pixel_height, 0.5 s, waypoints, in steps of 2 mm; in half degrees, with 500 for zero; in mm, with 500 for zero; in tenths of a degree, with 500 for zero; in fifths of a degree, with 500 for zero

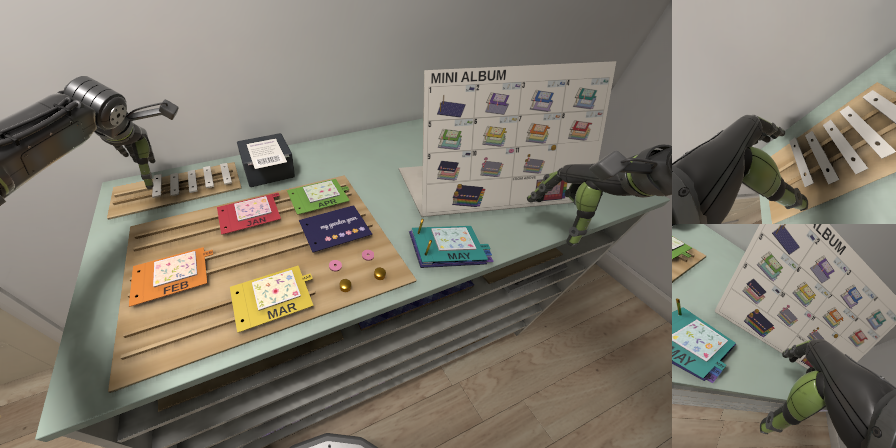R 397 373 382, -3 100 0, -7 0 100, 96, tips 15 -10 124, 24 102 125, 6 103 126, -10 40 66, -22 39 59. L -438 403 569, -9 100 -4, 41 0 -91, 96, tips 15 10 123, 21 -99 126, 4 -104 125, -12 -104 122, -28 -102 103. Base. Head 6 46. Camera 1270, 0 72 70, 100 0 0

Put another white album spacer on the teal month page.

R562215449500500496500t500500500i500501500m500500500r500500500l500501500 L147170429500501500500t500500500i500497499m500500500r500500500l500500500 B500500500
